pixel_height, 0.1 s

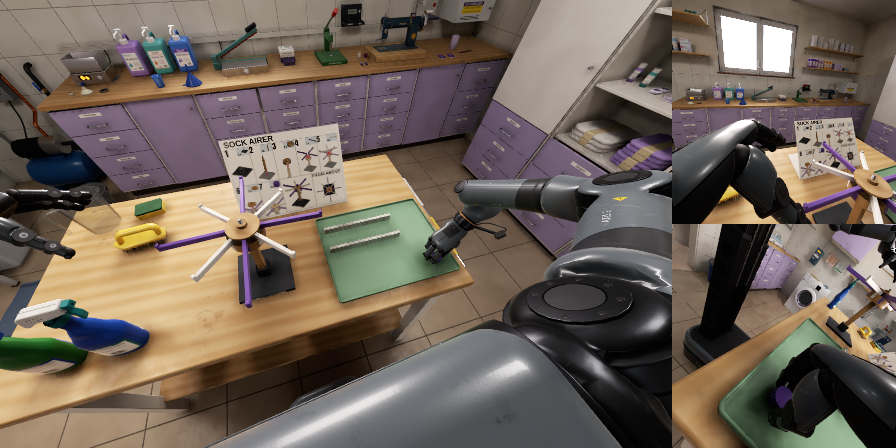R 342 692 409, 0 100 0, -90 0 -43, 28, tips 17 23 124, 25 66 125, 6 68 125, -13 40 67. L -480 338 269, 63 72 30, 27 16 -95, 96, tips 17 13 122, 29 -106 123, 6 -107 125, -18 -107 121. Base. Head -20 52. Camera 716, 0 78 62, 100 0 0

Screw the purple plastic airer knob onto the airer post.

R436256023500500500482t501514497i500498498m500493498r500500497 L072222378 B500500500
